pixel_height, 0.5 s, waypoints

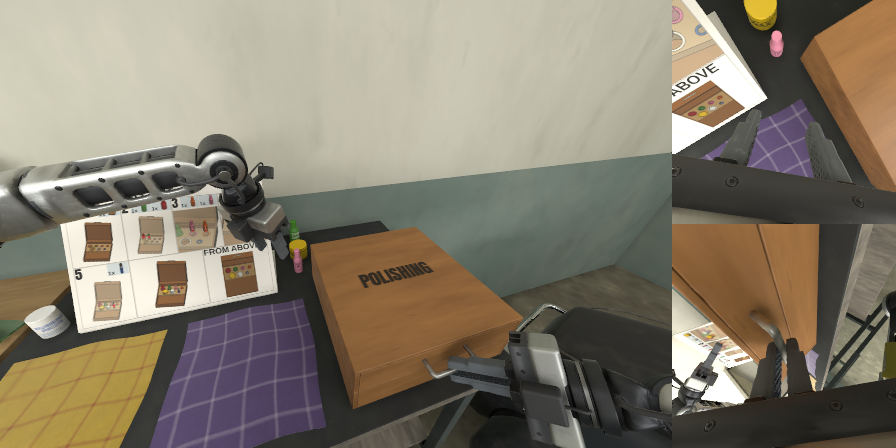R 188 364 184, -75 49 44, 18 79 -58, 8. L -135 282 382, 13 95 29, 89 2 -46, 48. Base. Head 15 30. Camera 452, 0 50 86, 100 0 0

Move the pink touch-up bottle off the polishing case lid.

R458367088500500501492 L287241144484558520500 B500500500
